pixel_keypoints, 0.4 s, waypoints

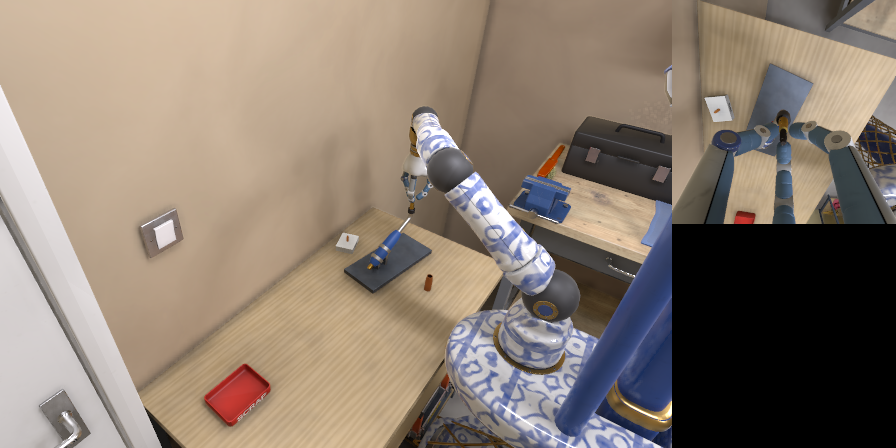R 243 -88 1372, -1 80 60, 59 49 -64, 15, tips 0 -16 146, 14 8 147, -13 8 146. Base. Camera 977, 1 -80 -60

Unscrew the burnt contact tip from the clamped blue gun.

R581406500573454498579459502t500502500i498499500m502499500 B501500500
